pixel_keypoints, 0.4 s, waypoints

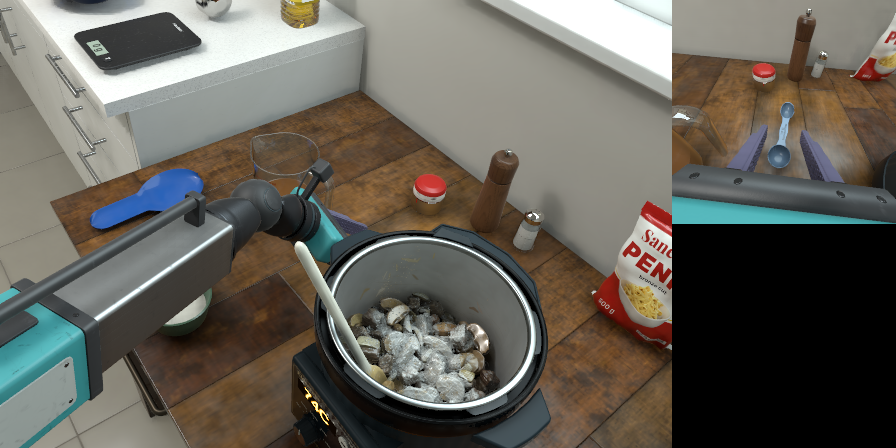R 57 33 986, 63 22 75, 49 64 -59, 60. Camera 767, 6 -70 -71

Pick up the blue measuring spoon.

R501516532535522520550550538
